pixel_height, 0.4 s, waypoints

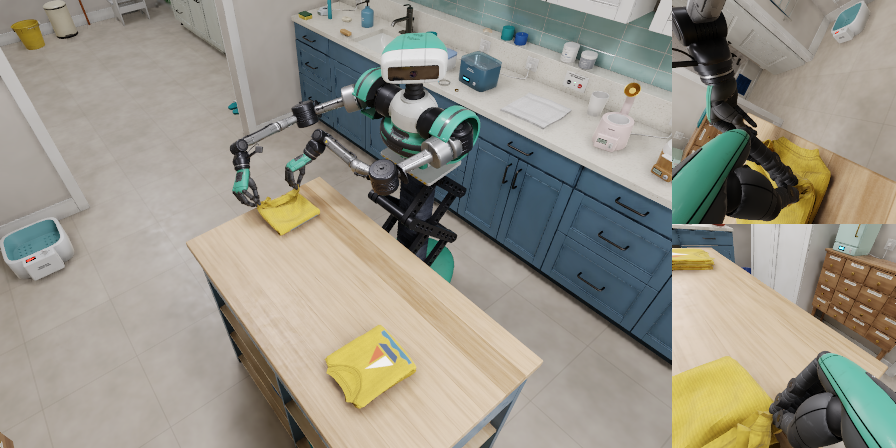R -353 1132 1308, 43 89 -16, -35 0 -94, 0, tips 14 41 123, 21 47 125, 3 48 126, -13 47 121, -28 49 109. L -211 1131 1409, -6 96 -26, 99 10 13, 0, tips 17 -39 125, 22 -52 126, 9 -52 125, -12 -47 122, -28 -49 109. Base. Camera 1200, -3 69 72, 100 5 0

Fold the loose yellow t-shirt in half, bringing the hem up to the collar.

R260199099501500501501t508542472i496475485m503485491r500500500l500501500 L299181100500500500501t506451468i496531483m496514492r500499500l500500500 B500500500
